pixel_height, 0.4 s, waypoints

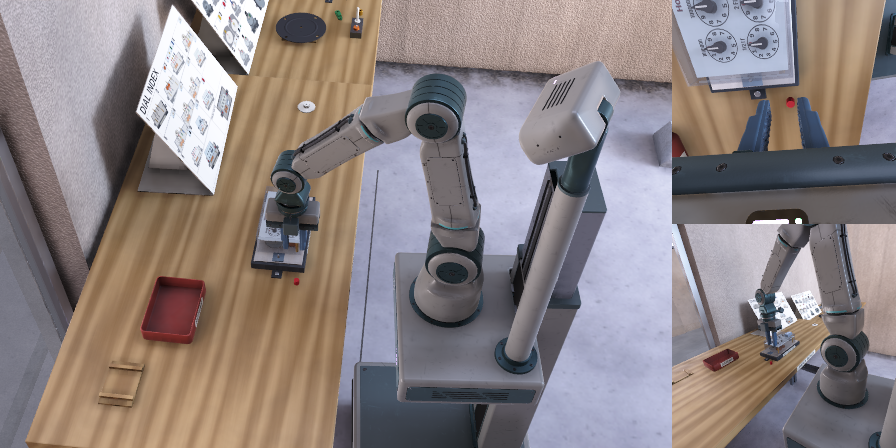R -70 1389 1157, 1 100 0, 100 -1 -10, 26. Base. Camera 1489, 1 75 66, 100 -2 0

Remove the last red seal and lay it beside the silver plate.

R288179135500500500500 B500500500
